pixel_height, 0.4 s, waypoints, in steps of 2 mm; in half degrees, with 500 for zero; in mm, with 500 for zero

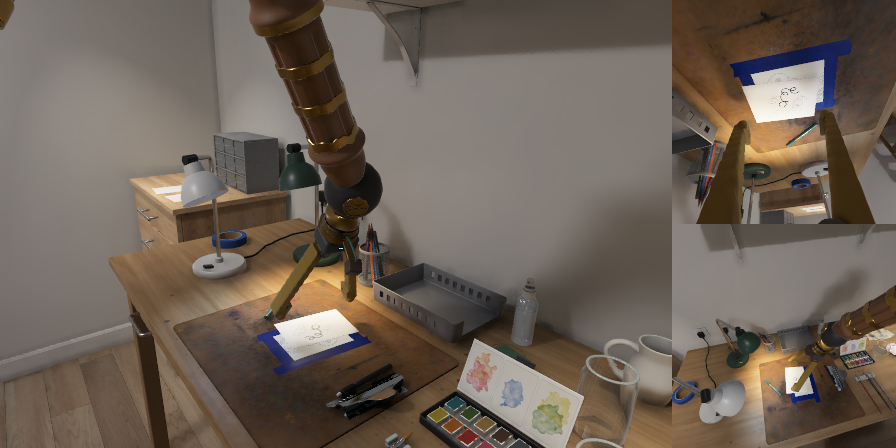R -43 439 811, -22 87 43, -88 0 -47, 140. Camera 1254, 0 31 95, 100 -1 0

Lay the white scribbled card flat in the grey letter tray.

R313313392500500500500
